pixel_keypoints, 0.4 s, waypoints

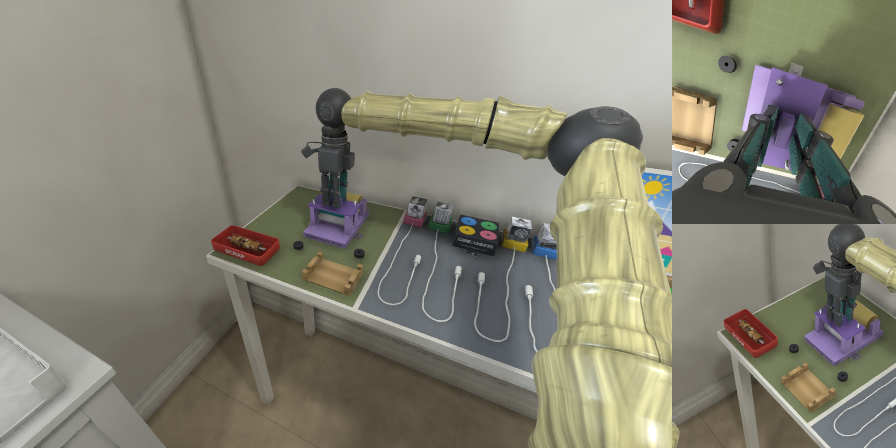R -4 -73 798, 0 83 56, 43 -50 75, 27. Base. Head -25 34. Camera 496, 0 -83 -56

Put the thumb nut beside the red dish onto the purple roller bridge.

R498392496494462492501449501 E500500
